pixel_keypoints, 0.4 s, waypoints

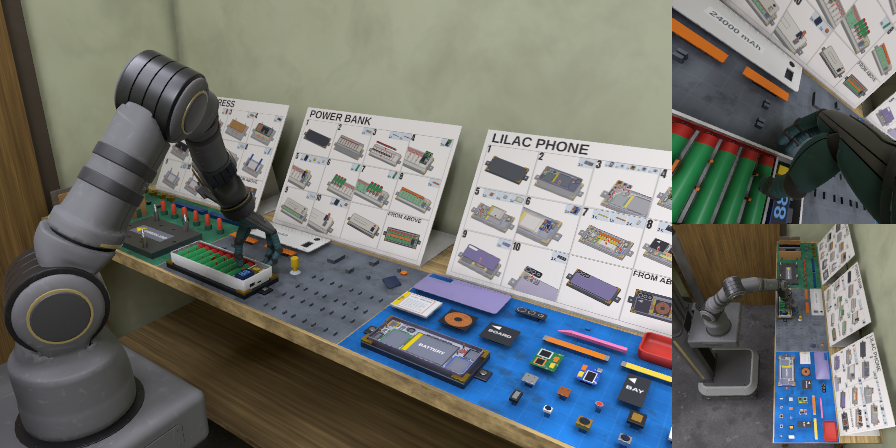R -160 74 1069, -16 95 27, 84 -1 53, 44, tips 11 10 104, 18 66 105, 3 66 106. Base. Camera 494, -2 -93 -37

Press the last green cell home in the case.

R424461494404549498430547493t503508501i500500500m500500500
